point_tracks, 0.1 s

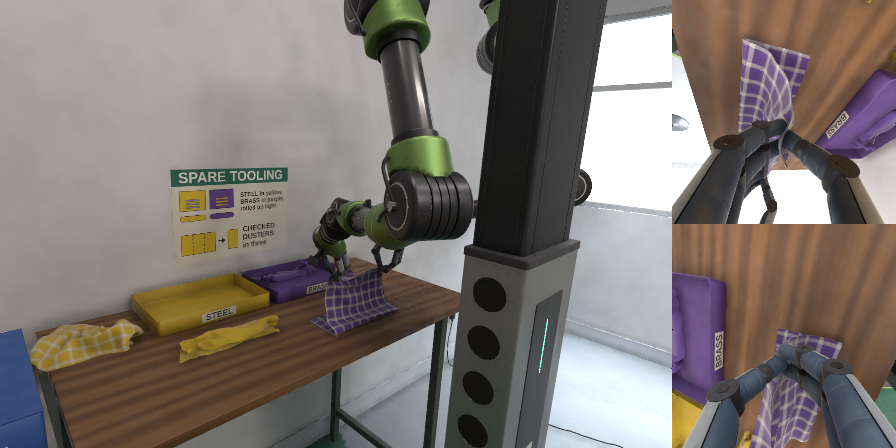R 142 131 1217, -24 85 47, 79 45 -42, 0, tips 0 -5 145, 12 2 146, -12 4 148. L -2 135 1081, 12 78 62, -78 -31 55, 0, tips 0 4 145, 12 -6 148, -12 -4 147. Base. Camera 1344, 4 -98 -21
0: (393.6, 232.9, 1.161)
1: (378.8, 264.3, 1.221)
2: (384.3, 267.5, 1.213)
3: (0.000, -0.005, 0.145)
4: (0.012, 0.002, 0.146)
5: (-0.012, 0.004, 0.148)
10: (328.3, 239.5, 1.007)
11: (331.3, 271.4, 1.086)
12: (337.1, 274.2, 1.075)
13: (0.000, 0.004, 0.145)
14: (0.012, -0.006, 0.148)
15: (-0.012, -0.004, 0.147)
base: (0.000, 0.000, 0.000)

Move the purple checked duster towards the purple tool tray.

0: (390.5, 235.1, 1.172)
1: (376.0, 266.1, 1.232)
2: (381.4, 269.3, 1.224)
3: (0.000, 0.018, 0.131)
4: (0.012, -0.017, 0.135)
5: (-0.012, -0.017, 0.135)
10: (324.4, 242.6, 1.019)
11: (327.9, 274.1, 1.098)
12: (333.6, 276.8, 1.087)
13: (0.000, -0.021, 0.129)
14: (0.012, 0.018, 0.135)
15: (-0.012, 0.018, 0.135)
